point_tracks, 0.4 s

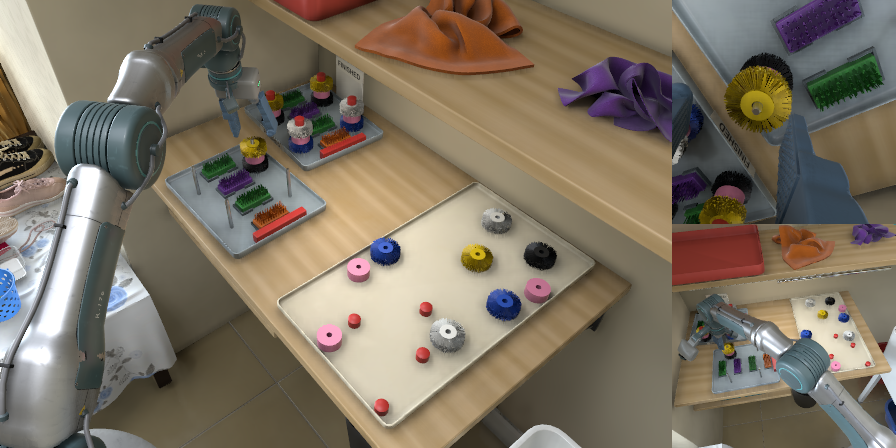R -204 -202 1207, 3 57 82, -100 -6 8, 62. Base. Camera 816, -1 -71 -70
0: (227.6, 83.3, 1.109)
1: (257.1, 128.2, 1.204)
2: (219.1, 126.4, 1.210)
base: (0.000, 0.000, 0.000)

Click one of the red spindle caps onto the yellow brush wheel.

0: (243.5, 94.9, 1.026)
1: (265.2, 141.4, 1.123)
2: (241.1, 139.7, 1.127)
